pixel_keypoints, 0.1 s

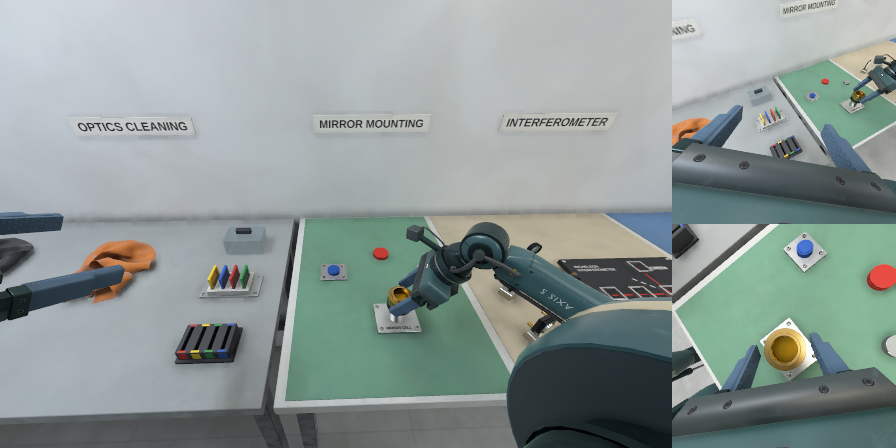R 139 154 554, -47 58 67, 41 -52 74, 70. L -293 27 294, 34 -8 94, 84 48 -26, 110. Base. Camera 528, 0 -81 -58

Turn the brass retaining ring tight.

R597558509560631498566583502 L090577499 B500500500
